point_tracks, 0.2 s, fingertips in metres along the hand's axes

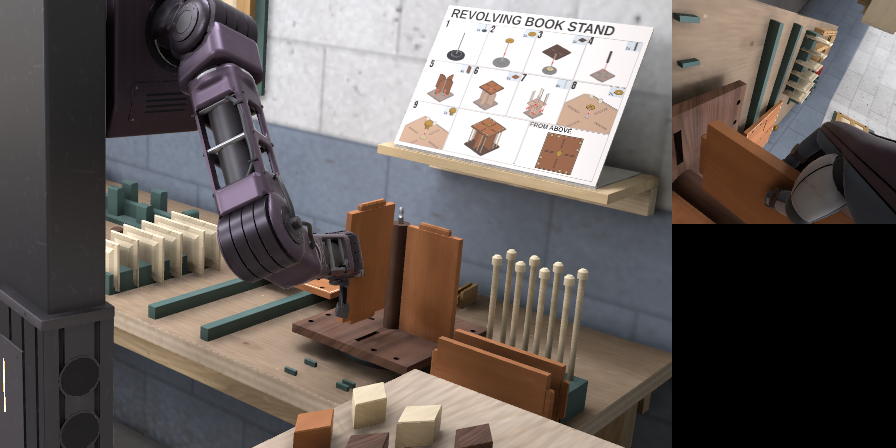R 29 78 1656, 59 19 79, -78 -13 61, 6, tips 13 29 104, 16 48 106, 3 47 105, -10 46 102, -23 44 91. Base. Camera 696, 6 -96 -27
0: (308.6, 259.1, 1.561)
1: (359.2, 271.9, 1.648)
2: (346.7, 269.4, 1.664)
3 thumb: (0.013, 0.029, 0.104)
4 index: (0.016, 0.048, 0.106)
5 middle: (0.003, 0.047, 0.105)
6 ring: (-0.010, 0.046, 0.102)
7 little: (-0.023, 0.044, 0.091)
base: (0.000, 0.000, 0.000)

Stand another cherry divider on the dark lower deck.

0: (311.5, 268.6, 1.573)
1: (359.8, 279.8, 1.662)
2: (350.2, 277.8, 1.674)
3 thumb: (0.010, 0.056, 0.091)
4 index: (0.017, 0.030, 0.097)
5 middle: (0.004, 0.040, 0.102)
6 ring: (-0.010, 0.044, 0.101)
7 little: (-0.023, 0.043, 0.092)
